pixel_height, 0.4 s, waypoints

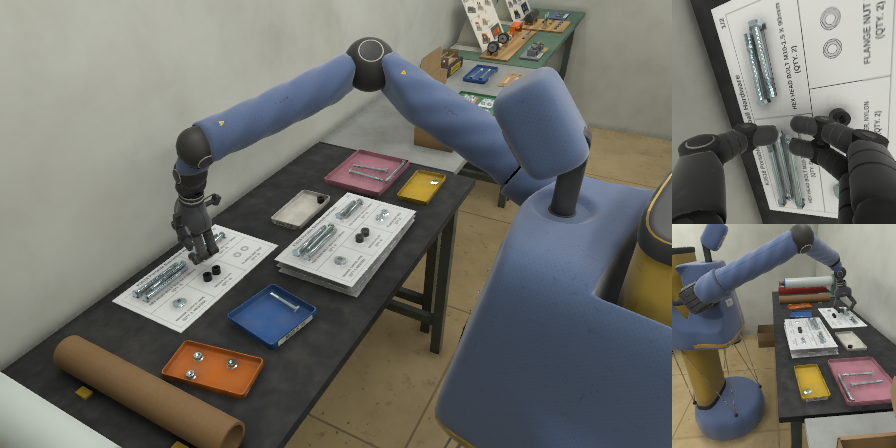R -392 837 1147, -17 97 15, 69 23 -68, 12, tips 0 -18 158, 15 16 160, -15 17 160. Base. Camera 881, -1 55 83, 100 2 0

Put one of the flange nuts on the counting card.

R157293033497547497501i500500500m500500500
